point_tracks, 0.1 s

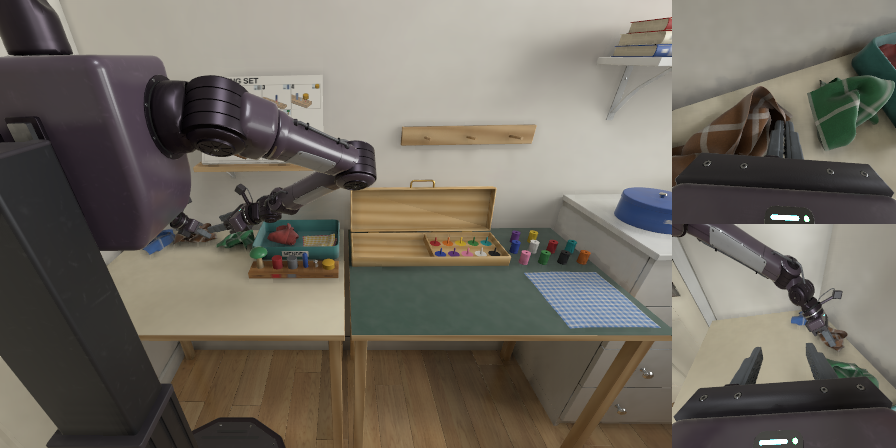R -389 -2 1015, -91 21 37, 21 -53 82, 61. L -539 47 1290, 46 43 78, 83 11 -55, 2. Base. Camera 1482, -2 -88 -48
0: (246.2, 214.6, 0.971)
1: (210.4, 229.3, 0.982)
2: (223.3, 216.2, 1.048)
10: (182.0, 221.7, 1.197)
11: (207.8, 234.5, 1.284)
12: (204.6, 233.9, 1.296)
base: (0.000, 0.000, 0.000)

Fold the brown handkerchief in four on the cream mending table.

10: (181.5, 221.5, 1.198)
11: (207.1, 234.3, 1.286)
12: (204.3, 233.7, 1.297)
